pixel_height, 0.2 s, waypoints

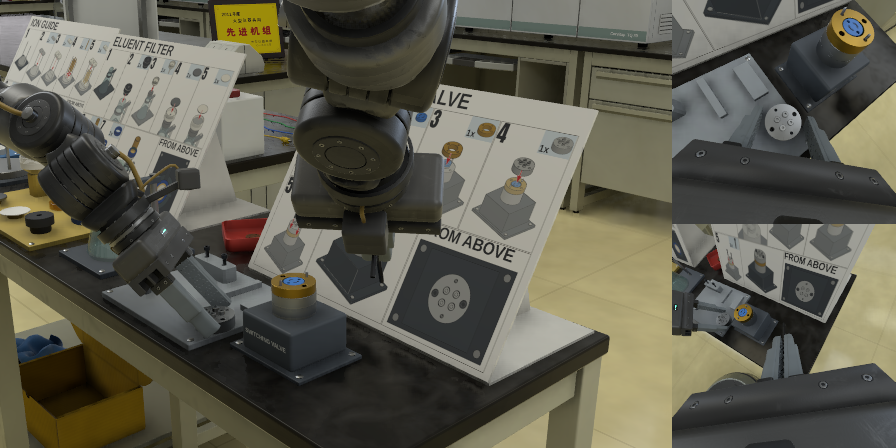R 37 245 676, 11 71 70, 99 0 -15, 3. L -139 398 870, 65 76 -4, -7 0 -100, 58. Base. Camera 423, 0 32 95, 100 0 0

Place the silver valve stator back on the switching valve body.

R376244178500500500497 L212311025500500500472 B500500500
